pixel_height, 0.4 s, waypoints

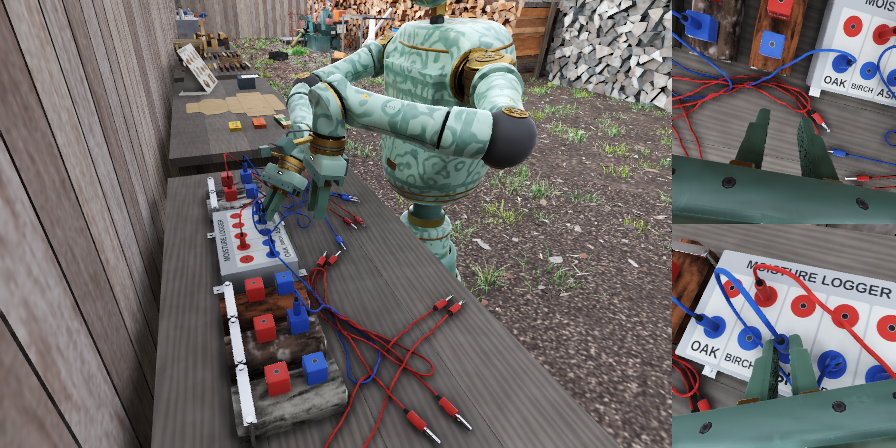R -170 473 834, -44 75 -48, -74 -1 67, 12. L -37 369 673, -16 99 -6, -33 0 94, 28. Base. Camera 578, 0 51 86, 100 0 0

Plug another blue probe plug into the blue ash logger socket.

R265216099501500500488 L315208209 B500499500
